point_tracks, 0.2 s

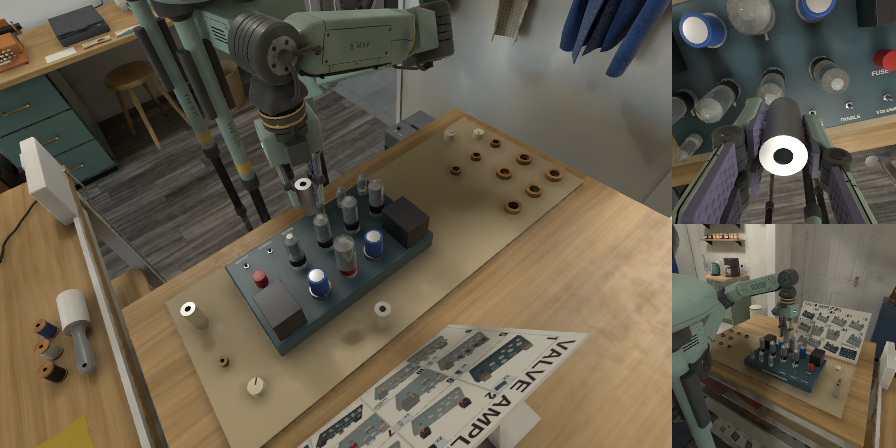R -53 -54 607, 12 63 77, -92 37 -16, 27. Base. Camera 655, -12 -62 -77
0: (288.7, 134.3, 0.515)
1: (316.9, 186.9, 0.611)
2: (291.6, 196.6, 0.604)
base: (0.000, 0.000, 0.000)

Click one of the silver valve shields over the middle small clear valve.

0: (303.7, 110.8, 0.561)
1: (324.6, 163.9, 0.657)
2: (306.5, 170.6, 0.651)
